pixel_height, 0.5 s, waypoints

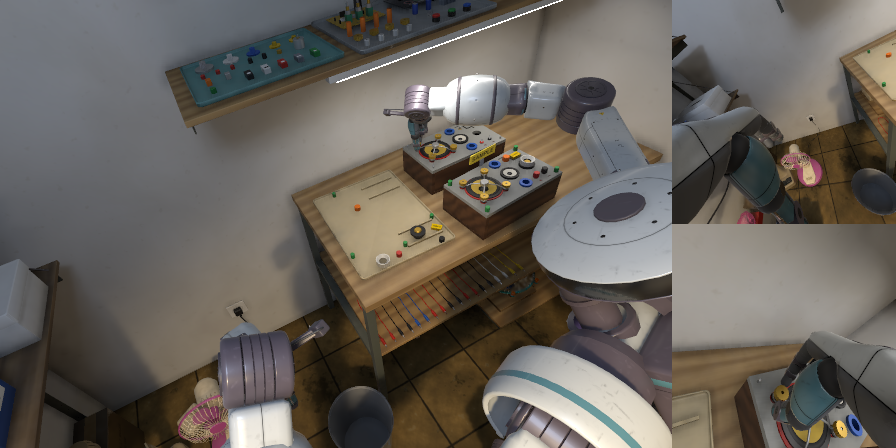R 181 801 1211, 0 100 1, 34 -1 94, 14, tips 22 34 154, 23 83 154, 9 56 79. L -232 651 308, 0 100 0, 69 0 -72, 119, tips 21 14 152, 30 -130 154, 6 -130 154. Base. Camera 944, -11 69 72, 99 16 0

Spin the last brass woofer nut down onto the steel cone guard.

R423141140499500501499t500499500i500501500m500498511 B500500500
